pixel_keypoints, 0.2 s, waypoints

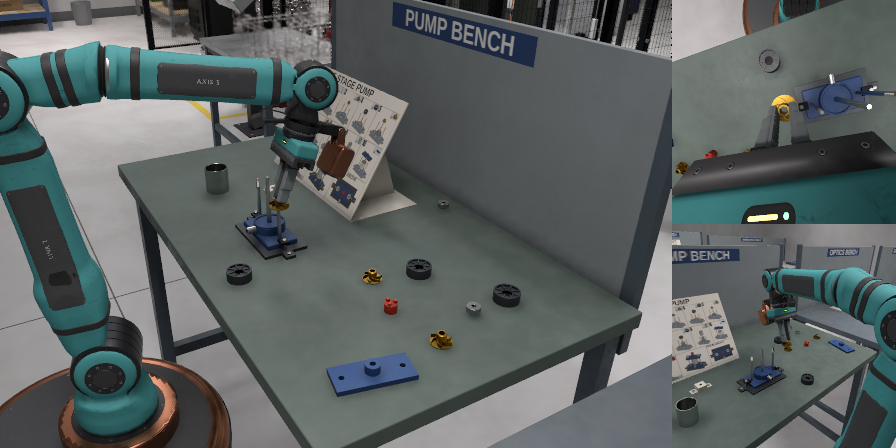R -110 -59 1264, -30 91 30, -45 -41 79, 15. Camera 694, 0 -88 -47

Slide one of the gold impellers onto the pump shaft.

R453331527438418531435413521
